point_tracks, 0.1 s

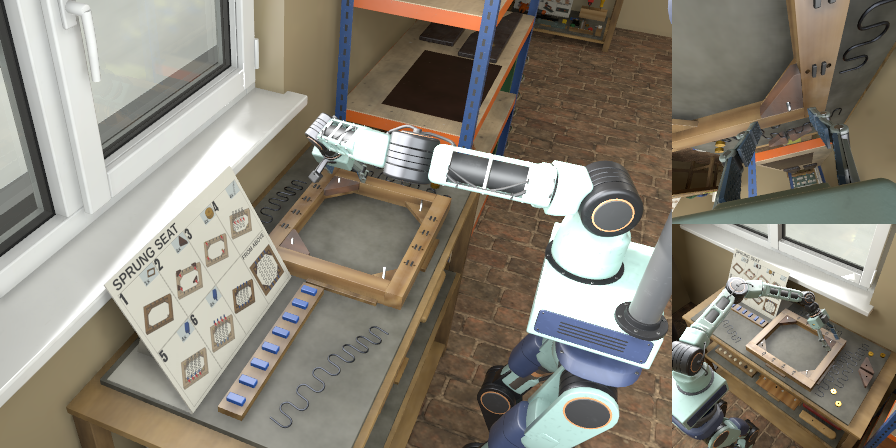R 28 -139 1820, 20 25 95, -92 -28 27, 83. Base. Camera 1070, 5 -80 -60
0: (336.8, 155.3, 1.706)
1: (363.5, 175.9, 1.806)
2: (327.9, 166.0, 1.834)
base: (0.000, 0.000, 0.000)

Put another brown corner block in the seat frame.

0: (335.3, 147.1, 1.678)
1: (362.6, 168.9, 1.777)
2: (326.5, 158.9, 1.805)
